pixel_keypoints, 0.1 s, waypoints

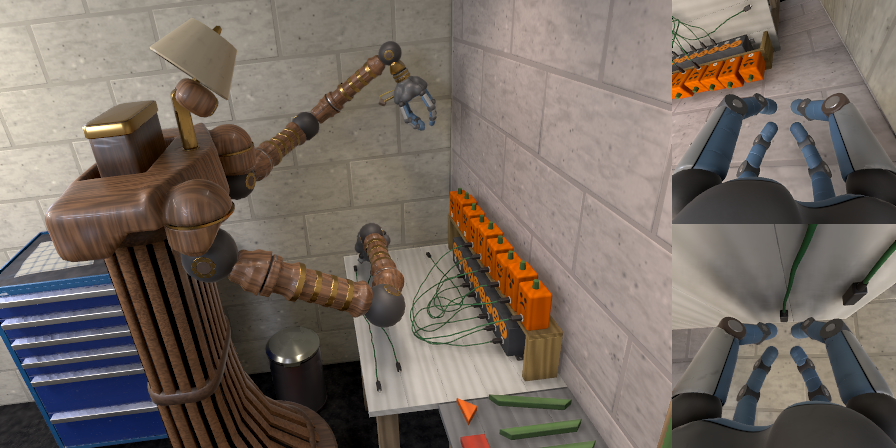R 146 102 1862, 10 23 97, -71 -66 23, 35, tips 0 -27 179, 27 0 179, 0 27 179, -27 0 179. L 337 -380 1780, 51 80 31, -47 -4 88, 34, tips 0 27 179, 27 0 178, 0 -27 179, -27 0 179. Base. Camera 986, -10 -89 -44

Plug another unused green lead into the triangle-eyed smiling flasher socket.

R535536507540549507532538506t500500500i500500500m500499499r500499500 L574305500585349497592345503t500499499i499500500m500500500r500500500 B500500500
